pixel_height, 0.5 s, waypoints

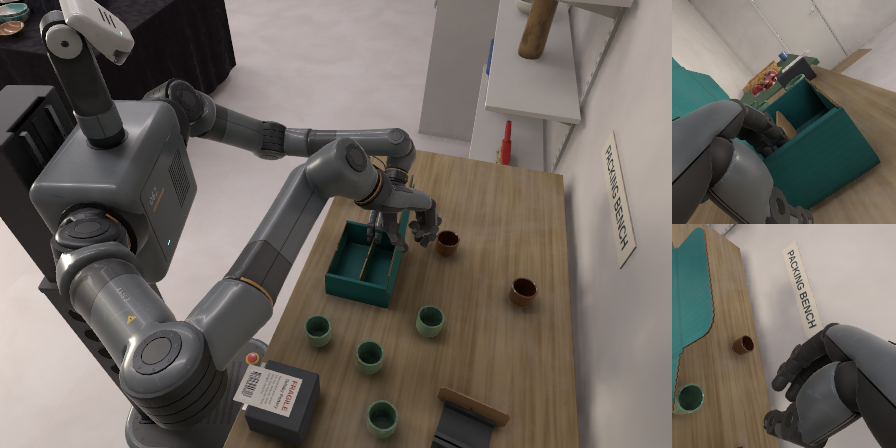R 131 610 543, 23 94 -26, 88 -8 47, 19, tips 17 29 124, 25 65 124, 6 65 124, -13 40 67. L 104 889 823, -12 92 -37, 27 39 88, 60, tips 17 -9 124, 27 -85 125, 6 -85 125, -13 -41 67. Base. Camera 941, 0 72 69, 100 0 0

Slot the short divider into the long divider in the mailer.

R460318237494458499499t500500500i500500500r500500500 L376231052500500500501t500500500i500500500m500500500r500500500 B500500500
